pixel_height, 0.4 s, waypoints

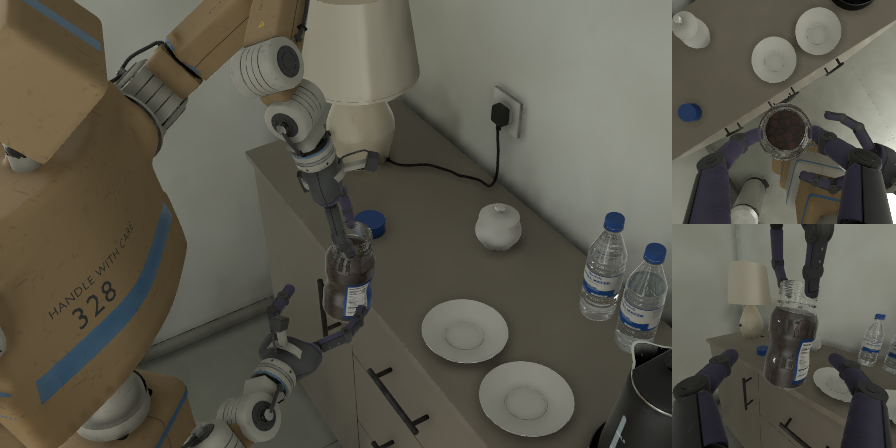R -75 911 890, 42 0 91, 91 0 -42, 105, tips 0 -62 146, 0 61 147. L -30 829 952, 27 96 0, -2 0 -100, 52, tips 0 36 146, 0 -32 146. Camera 1103, -4 65 76, 100 6 0

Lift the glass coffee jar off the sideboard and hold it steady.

R322301193499500500501t500500500i500500500 L331235283499501502485t500468490i500545480
